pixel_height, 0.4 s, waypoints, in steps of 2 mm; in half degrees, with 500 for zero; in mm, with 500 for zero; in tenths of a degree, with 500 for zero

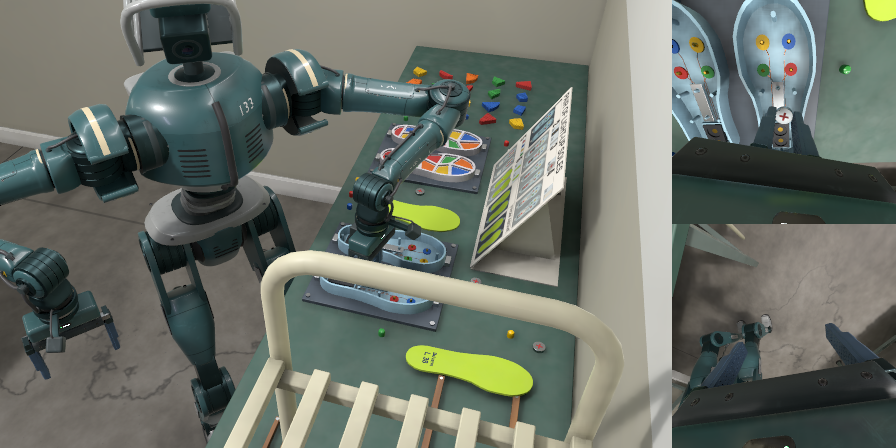R -470 878 685, -1 100 1, -86 0 -51, 110. L 54 934 942, 1 100 0, -55 0 -84, 22. Base. Camera 1850, -2 65 76, 100 2 0

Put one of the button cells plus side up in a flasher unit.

R080355486 L337262453500500500495 B500500500
